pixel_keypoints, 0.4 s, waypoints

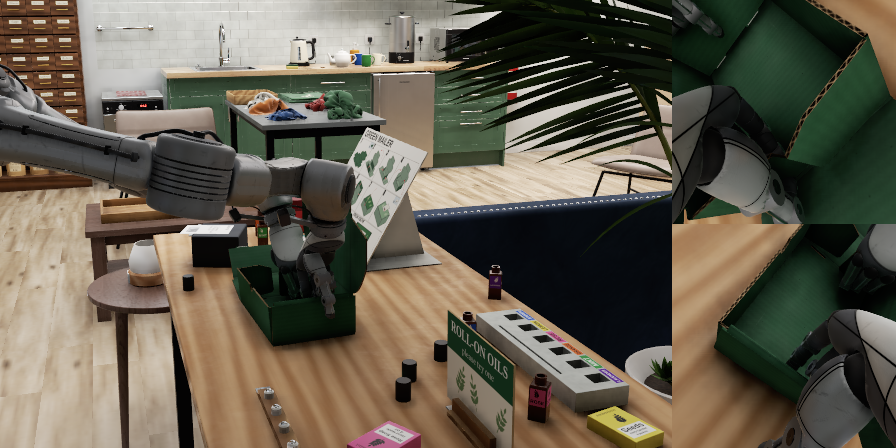R -29 153 1403, 16 98 -8, -32 13 94, 47, tips 12 9 134, 16 98 136, 7 46 71, -11 44 68. L -87 145 1657, 15 85 50, -32 -44 84, 0, tips 18 -39 122, 21 -53 120, 7 -49 68, -11 -47 60. Base. Camera 571, -1 -97 -26

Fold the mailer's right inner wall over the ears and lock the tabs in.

R473537501490634498479639494t500501500i501494500m500501505r500500502 L449537503457604505460614501t503473489i503515491m500500500r501500499 B500500500
